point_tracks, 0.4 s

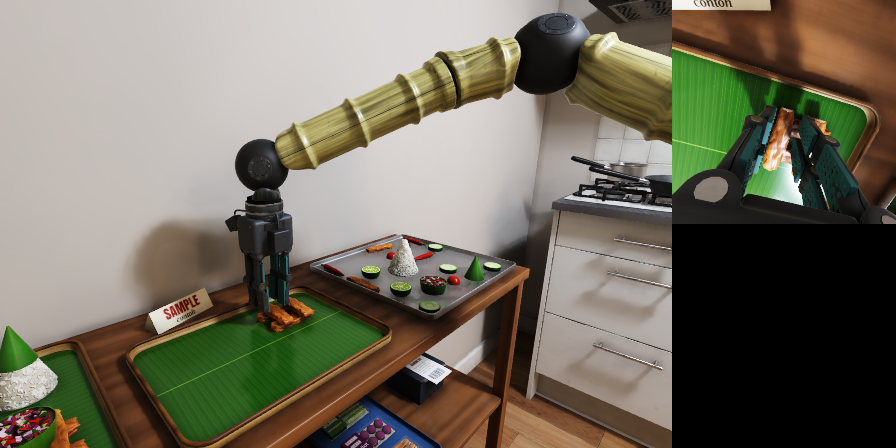R -121 127 669, 0 97 26, 72 -18 67, 30. Camera 1195, 0 -97 -26
0: (264.7, 229.7, 0.638)
1: (256.0, 298.0, 0.653)
2: (279.3, 289.5, 0.686)

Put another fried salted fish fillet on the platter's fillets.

0: (295.7, 202.8, 0.699)
1: (281.9, 266.0, 0.713)
2: (312.5, 259.1, 0.749)
